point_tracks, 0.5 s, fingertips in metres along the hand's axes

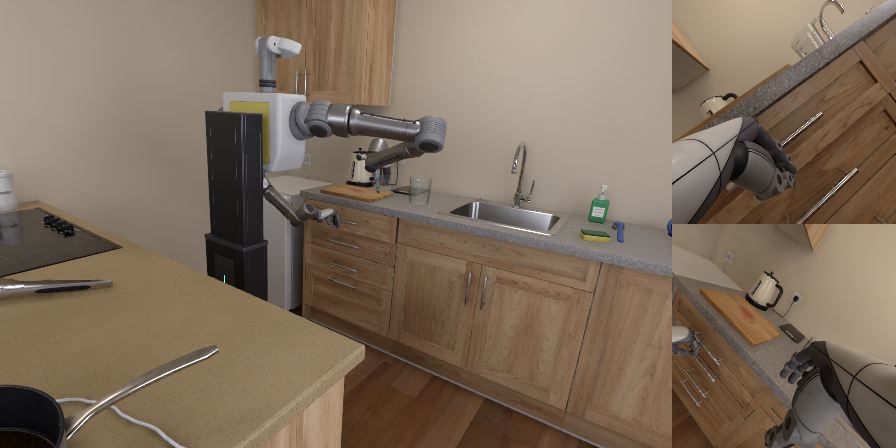R 204 -177 1860, 2 90 44, 36 -41 84, 71, tips 11 7 134, 25 94 136, 7 95 135, -11 95 131. L 3 13 2207, 39 71 59, -65 67 -37, 0, tips 17 -44 134, 25 -55 135, 6 -52 134, -11 -54 131. Base. Camera 1400, 4 -96 -28
0: (379.4, 160.3, 1.808)
1: (376.1, 188.5, 1.822)
2: (381.4, 181.9, 1.898)
3 thumb: (0.011, 0.007, 0.134)
4 index: (0.025, 0.094, 0.136)
5 middle: (0.007, 0.095, 0.135)
6 ring: (-0.011, 0.095, 0.131)
10: (326.8, 209.6, 2.136)
11: (334.3, 226.5, 2.203)
12: (336.7, 224.1, 2.211)
13 thumb: (0.017, -0.044, 0.134)
14 index: (0.025, -0.055, 0.135)
15 middle: (0.006, -0.052, 0.134)
16 ring: (-0.011, -0.054, 0.131)
base: (0.000, 0.000, 0.000)

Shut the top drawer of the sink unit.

0: (379.5, 160.3, 1.808)
1: (376.1, 188.5, 1.822)
2: (381.4, 182.0, 1.899)
4 index: (0.024, 0.095, 0.135)
10: (328.4, 209.3, 2.144)
11: (335.7, 226.1, 2.211)
12: (338.0, 223.7, 2.219)
13 thumb: (0.018, -0.047, 0.133)
14 index: (0.025, -0.053, 0.135)
15 middle: (0.006, -0.053, 0.134)
16 ring: (-0.011, -0.055, 0.131)
base: (0.000, 0.000, -0.001)
